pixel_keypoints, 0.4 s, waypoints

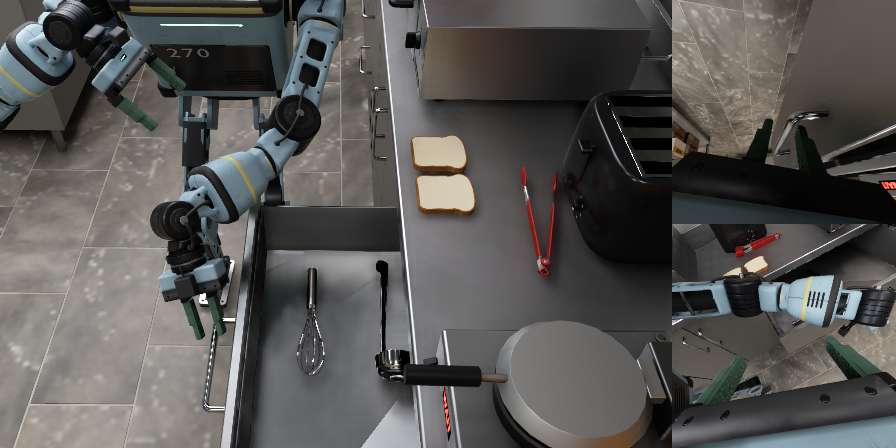R -320 -225 1271, 72 60 36, -29 72 -63, 110. L -228 192 1231, 27 95 17, 95 -23 -22, 32. Camera 1824, 1 -69 -72

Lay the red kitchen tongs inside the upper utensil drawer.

R276251498 L357489482390581482364590482
